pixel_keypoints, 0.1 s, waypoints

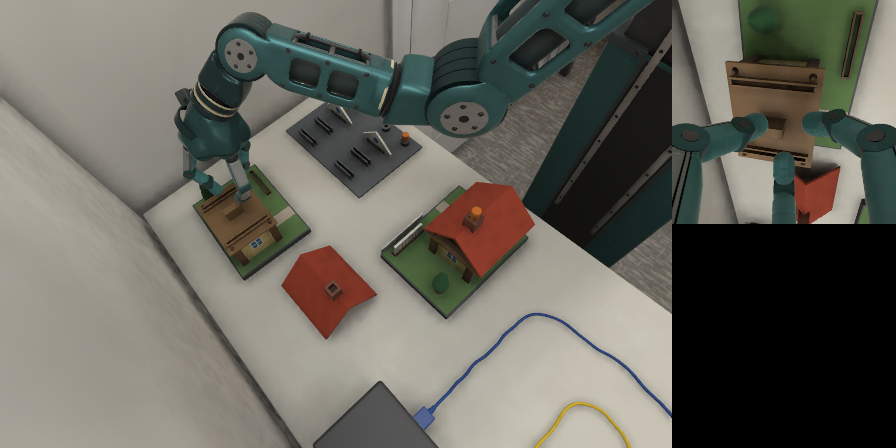R -172 -63 653, 1 61 79, 99 -12 8, 32, tips 0 -24 153, 22 13 153, -21 12 152. Base. Camera 1464, -13 -47 -87

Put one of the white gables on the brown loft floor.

R402326513400409520427408519t500504499i495497498m504498499 B500500500
